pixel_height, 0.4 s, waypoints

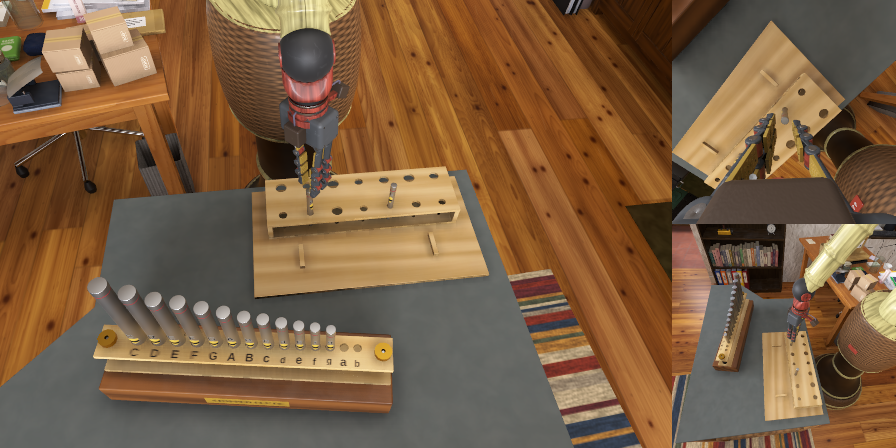R -33 700 612, 0 100 0, -79 0 61, 26. Camera 860, 2 81 59, 100 -2 0

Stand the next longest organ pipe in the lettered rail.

R310188128501500501500
